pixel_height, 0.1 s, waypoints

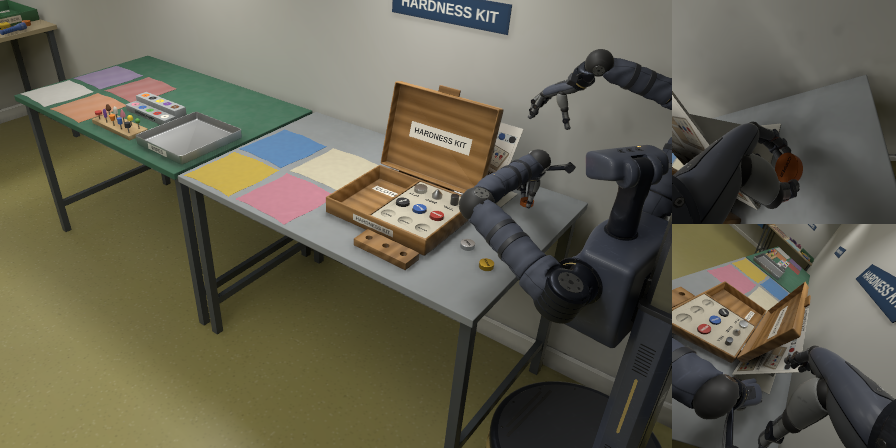R 626 763 1722, 0 100 0, -69 0 72, 96, tips 15 -12 123, 21 106 124, 4 106 125, -13 107 122, -28 104 102. L 617 1060 1757, 0 100 0, -10 0 -99, 36, tips 15 -20 124, 24 -71 125, 6 -72 125, -10 -41 57, -22 -41 52. Base. Camera 1123, -1 55 84, 100 1 0

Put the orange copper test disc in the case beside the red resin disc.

R548119360500500500500 L519200073499500500485t502474493i499512497m500512496r500499499l500500499 B500500500
